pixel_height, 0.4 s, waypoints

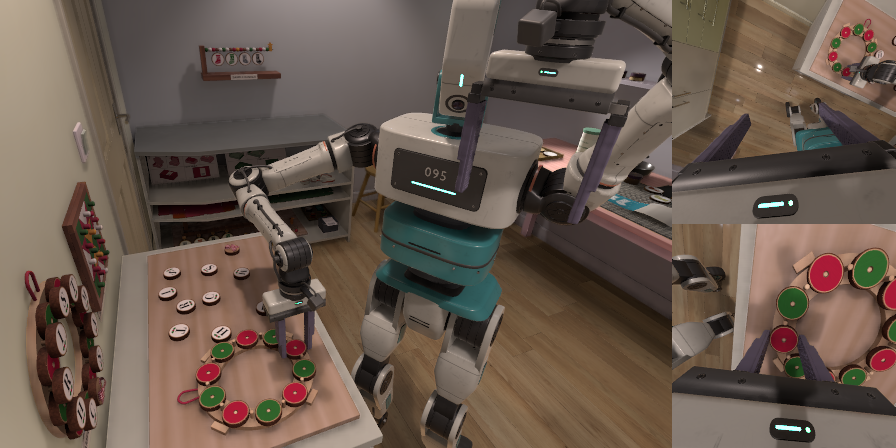R -70 705 655, 0 100 -1, -89 0 -45, 52. L 238 209 456, 0 100 0, -82 0 57, 128. Base. Camera 745, 2 49 87, 100 -4 0

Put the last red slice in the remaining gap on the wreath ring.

R294346038501501500515 L515194536 B500500500
